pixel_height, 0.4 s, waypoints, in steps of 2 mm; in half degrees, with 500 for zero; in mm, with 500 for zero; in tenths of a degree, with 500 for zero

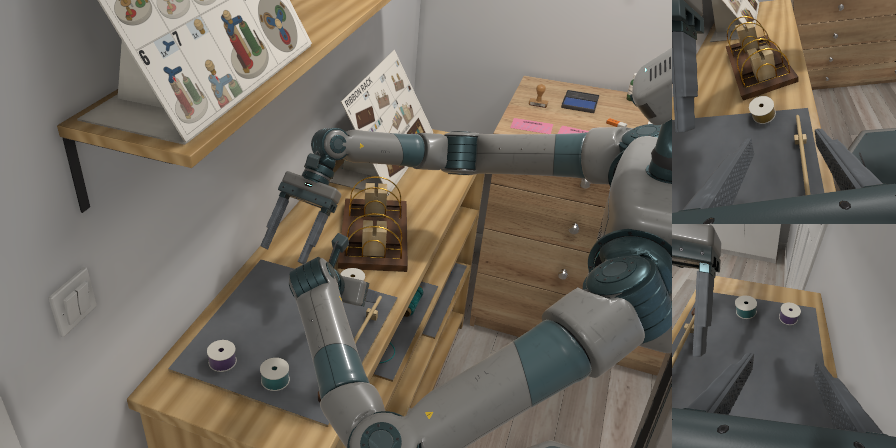R -110 923 1219, -39 69 -61, -88 -8 47, 84. L 35 955 1118, 28 67 69, 94 -3 -35, 86. Base. Camera 1894, 0 57 82, 100 0 0

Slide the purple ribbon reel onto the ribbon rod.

R252293466483511506500 L343314468515507497500 B500500500
